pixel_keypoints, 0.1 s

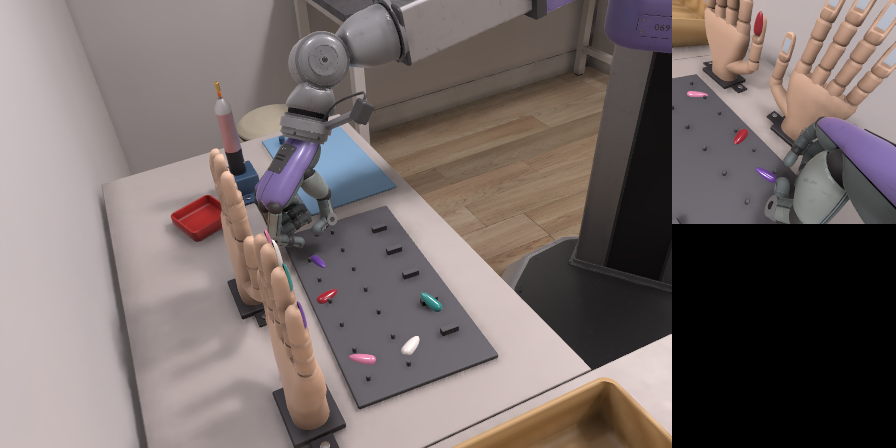R -34 25 766, 33 83 46, -77 51 -37, 2, tips 17 32 103, 18 63 104, 6 36 86, -9 31 78, -18 32 70. Base. Camera 1312, -11 -78 -61

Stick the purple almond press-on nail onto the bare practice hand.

R440410500482522500467537498t501500500i500501500m500500500r500500499l500500500 B500500500
